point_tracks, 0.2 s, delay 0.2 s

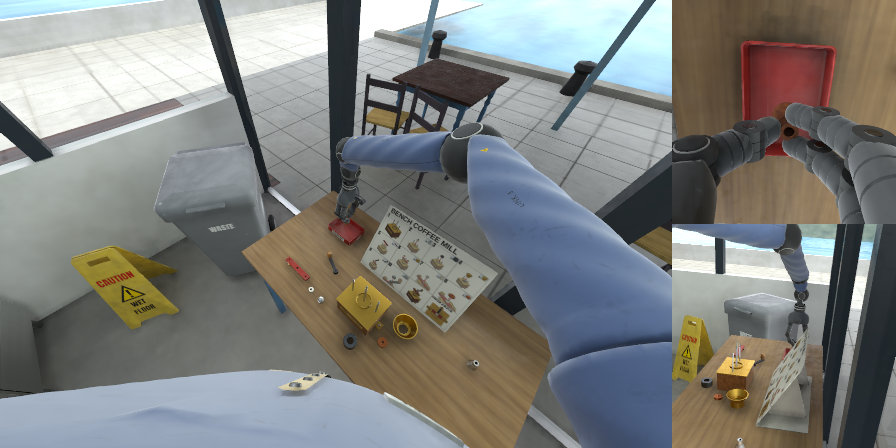R 52 -35 1117, -1 65 76, -71 53 -46, 1, tips 0 -14 176, 15 10 178, -15 10 178. Camera 950, 0 -64 -77
0: (347.6, 196.4, 1.025)
1: (347.7, 214.2, 1.122)
2: (344.6, 216.6, 1.112)
3: (0.000, -0.014, 0.176)
4: (0.015, 0.010, 0.178)
5: (-0.015, 0.010, 0.178)

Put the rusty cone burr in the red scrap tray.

0: (347.1, 198.6, 1.041)
1: (347.3, 215.7, 1.138)
2: (344.3, 218.0, 1.129)
3: (0.000, -0.007, 0.173)
4: (0.015, 0.004, 0.175)
5: (-0.015, 0.004, 0.176)
